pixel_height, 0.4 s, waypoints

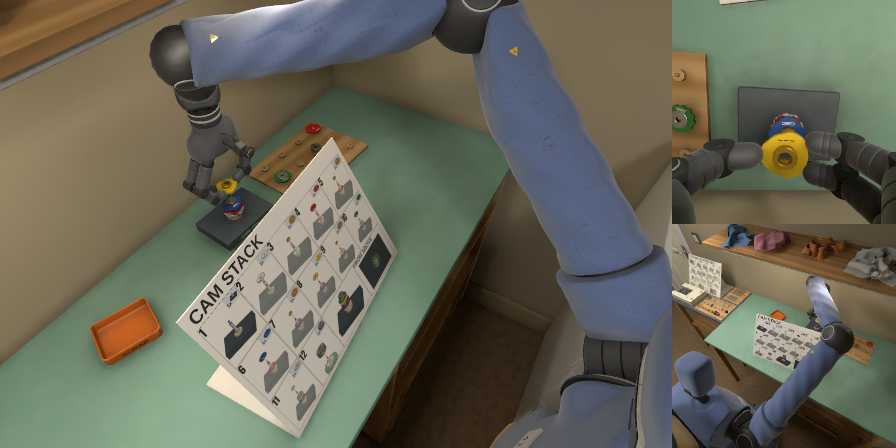R -259 630 665, 0 100 0, -60 0 -80, 37, tips 0 -31 159, 15 28 160, -15 29 160. Base. Camera 738, -3 75 66, 100 3 0

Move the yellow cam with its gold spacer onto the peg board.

R252154092499519500485t500507497i500494498m500494498 B500500500
